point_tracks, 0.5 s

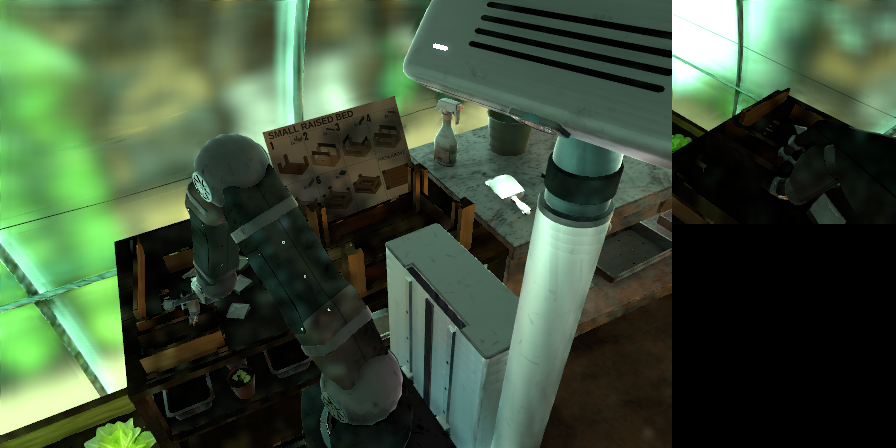R -332 210 1139, -22 82 53, -38 -58 72, 15, tips 15 32 125, 23 62 126, 7 62 125. Base. Camera 908, -10 -78 -62
0: (194.2, 274.7, 1.076)
1: (191.6, 320.0, 1.126)
2: (189.0, 309.1, 1.152)
3: (0.015, 0.032, 0.125)
4: (0.023, 0.062, 0.126)
5: (0.007, 0.062, 0.125)
base: (0.000, 0.000, 0.000)

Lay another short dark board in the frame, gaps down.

0: (194.5, 276.8, 1.078)
1: (191.8, 321.6, 1.129)
2: (189.4, 311.5, 1.153)
3: (0.015, 0.035, 0.125)
4: (0.023, 0.059, 0.126)
5: (0.007, 0.059, 0.125)
